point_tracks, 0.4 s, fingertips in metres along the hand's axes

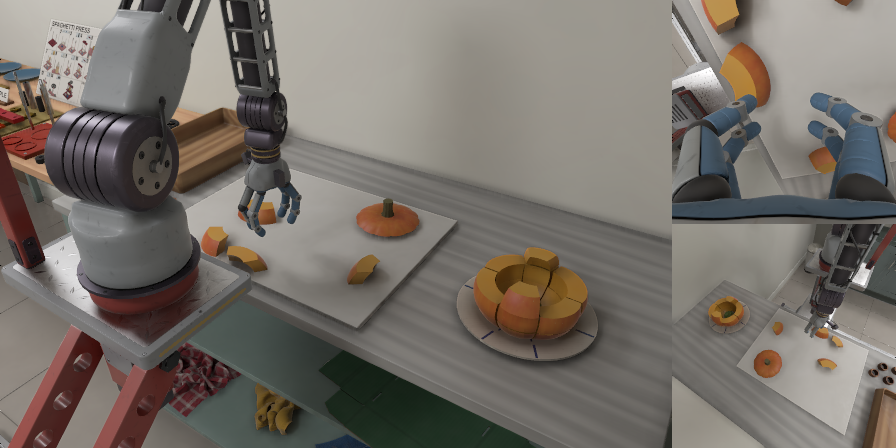R -140 -7 1215, 1 85 52, 76 -34 55, 58, tips 18 -37 146, 18 37 146, -18 37 146, -18 -37 146. Base. Camera 751, -2 -84 -54
0: (266.3, 169.9, 1.152)
1: (255.3, 226.1, 1.193)
2: (285.2, 213.7, 1.236)
3 thumb: (0.018, -0.037, 0.146)
4 index: (0.018, 0.037, 0.146)
5 middle: (-0.018, 0.037, 0.146)
6 ring: (-0.018, -0.037, 0.146)
base: (0.000, 0.000, 0.000)

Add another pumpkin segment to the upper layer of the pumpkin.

0: (228.2, 171.8, 1.201)
1: (218.6, 225.0, 1.246)
2: (250.0, 213.7, 1.284)
4 index: (0.018, 0.038, 0.146)
5 middle: (-0.018, 0.038, 0.146)
6 ring: (-0.018, -0.038, 0.146)
